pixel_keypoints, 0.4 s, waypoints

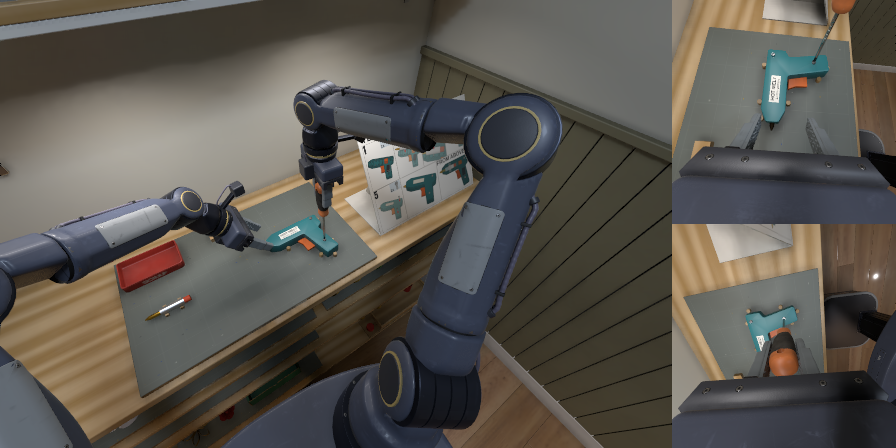R -31 -64 682, 0 65 76, 47 67 -57, 33. L -190 32 740, 50 27 82, 56 63 -54, 64. Base. Camera 1488, 0 -65 -76

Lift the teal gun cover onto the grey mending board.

R484394500488454487484461514 L387498500 B500500500
